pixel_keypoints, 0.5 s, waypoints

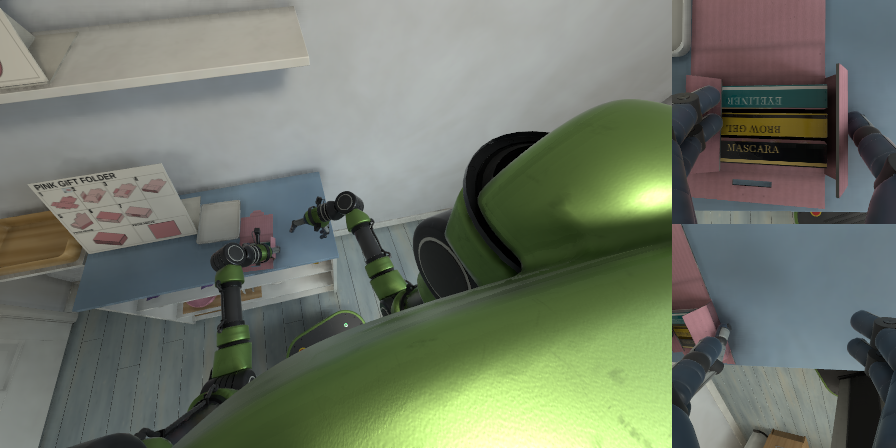R -107 30 895, -38 44 81, 93 14 35, 100, tips 0 -59 146, 12 58 147, -12 58 147. L -285 93 919, -19 -4 98, 98 3 19, 96, tips 0 56 147, 12 -57 148, -12 -56 148. Base. Camera 893, 0 -46 -89

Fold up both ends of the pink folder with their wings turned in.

R481488501457507503484513498t500500500i500499500m500500500 L419542502432535496416535508t500473497i500524498m500525499 B500500500
